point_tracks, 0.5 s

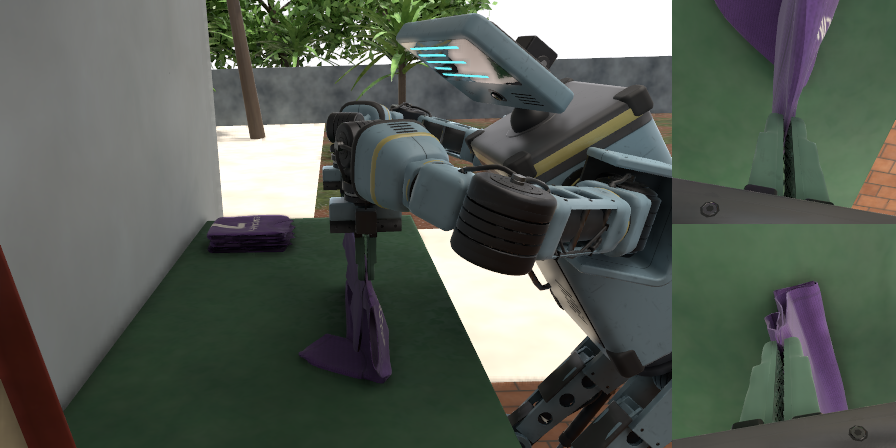R 29 -14 1402, 3 96 28, 100 -4 0, 3. L 49 77 980, 3 96 27, 100 -3 -1, 4. Base. Camera 539, -3 -96 -27
0: (346.1, 166.1, 1.369)
1: (342.7, 217.3, 1.402)
2: (352.7, 217.0, 1.402)
10: (363.8, 198.7, 0.947)
11: (372.4, 270.6, 0.980)
12: (357.8, 271.0, 0.980)
base: (0.000, 0.000, 0.000)

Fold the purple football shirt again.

0: (350.7, 166.8, 1.369)
1: (347.8, 218.0, 1.402)
2: (356.4, 217.7, 1.402)
10: (375.8, 199.6, 0.948)
11: (382.6, 271.6, 0.980)
12: (370.1, 271.9, 0.980)
